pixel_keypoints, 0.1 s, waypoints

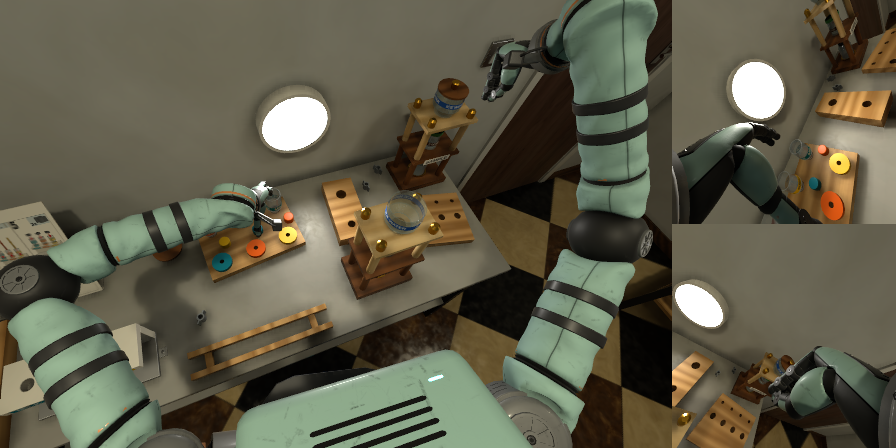R 271 -226 551, -8 49 87, -3 -87 49, 0, tips 12 35 102, 20 40 105, 4 41 105. L -176 -27 768, -7 49 87, -9 86 -50, 81, tips 13 19 98, 18 -98 99, 3 -99 100. Base. Camera 965, 7 -49 -87

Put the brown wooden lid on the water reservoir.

R695200501654312501651301501t500501499i500501501m500500500 L408441515412511514422460513t500500500i500500500m499500500 B500500500
